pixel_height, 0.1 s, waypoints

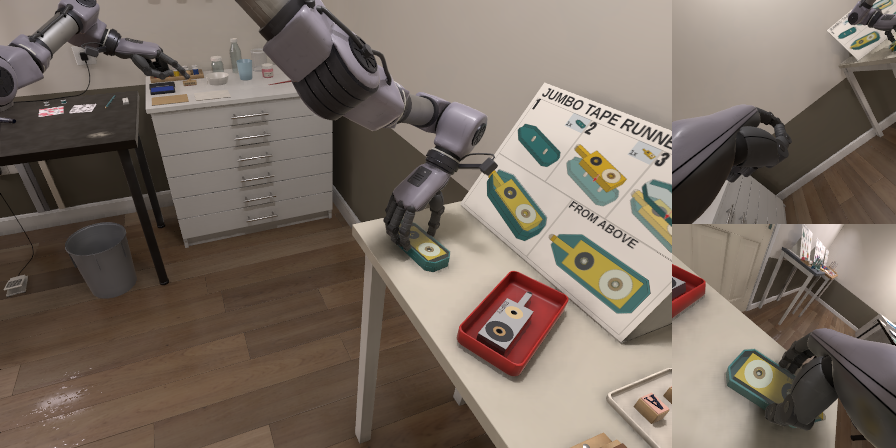R 162 489 652, 4 100 -7, -86 0 -51, 52, tips 14 13 124, 23 79 125, 5 79 125, -14 79 122, -33 72 110. L -456 340 1130, 32 94 10, -90 34 -28, 0, tips 33 -78 94, 26 -110 122, 5 -40 64, -11 -37 59, -27 -36 54. Base. Camera 518, 0 58 82, 100 0 0

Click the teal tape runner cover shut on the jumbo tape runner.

R418234033500502500486t504543487i498477495m500486497r500494500l500500500 L164084177t500500500i500500500m500500500r500500500l500500500 B501500500
